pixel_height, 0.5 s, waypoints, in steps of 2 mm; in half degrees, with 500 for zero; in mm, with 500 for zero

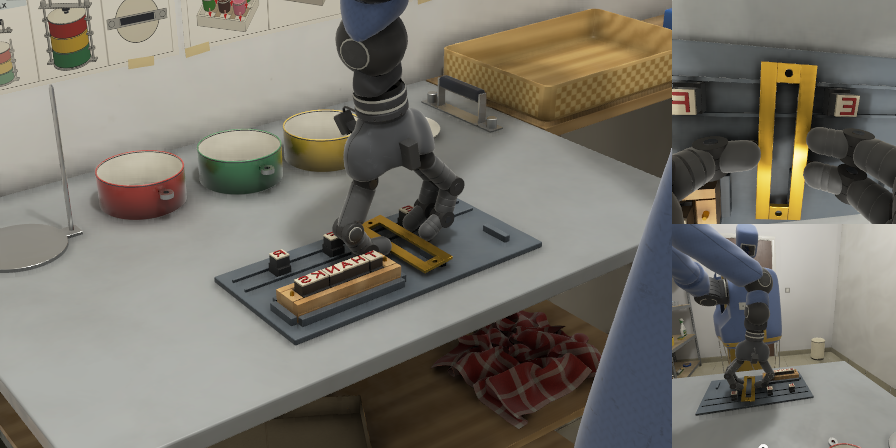R 66 627 1183, 14 99 10, 80 -17 57, 35, tips 0 -30 158, 15 27 160, -15 27 160. Camera 1465, -1 45 89, 100 2 0

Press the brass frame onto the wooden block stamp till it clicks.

R402231426500500500485t500504500i500499499m500498499
